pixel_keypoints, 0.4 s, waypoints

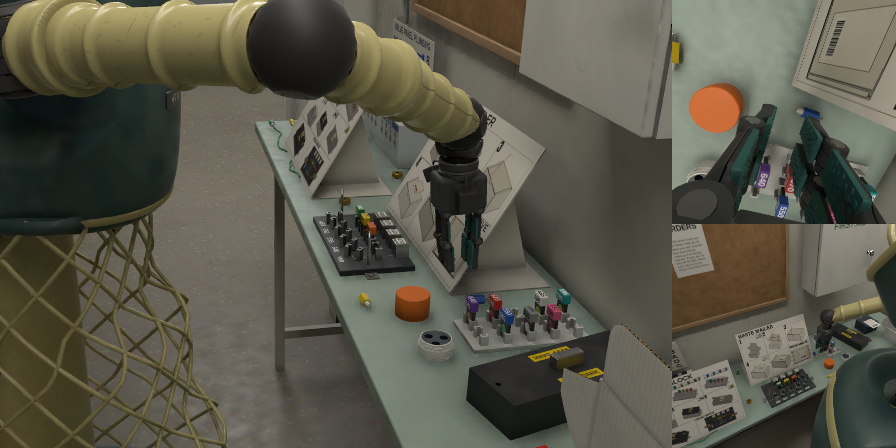R 204 52 1410, 5 91 40, 98 -13 17, 27. Camera 1532, 2 -92 -38

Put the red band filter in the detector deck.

R662479463642584462669580463
